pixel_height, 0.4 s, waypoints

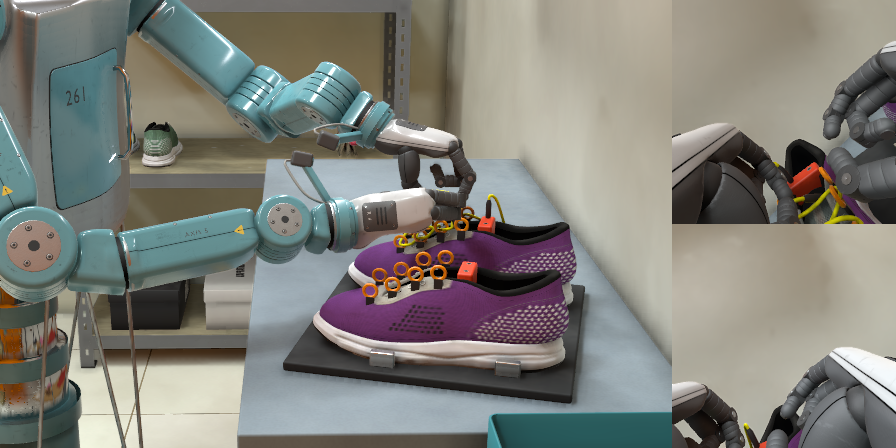R 138 409 1342, 62 20 76, 78 -27 -57, 6, tips 18 32 107, 18 62 108, 6 43 74. L 154 430 1395, 37 92 -17, -91 39 16, 0, tips 18 -40 107, 20 -52 109, 6 -44 63. Base. Camera 555, 0 31 95, 100 -1 0

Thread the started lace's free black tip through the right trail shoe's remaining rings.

R443204146500500500499t500500500m500500499 L451206128498501501500t501488493i502511493m500500500
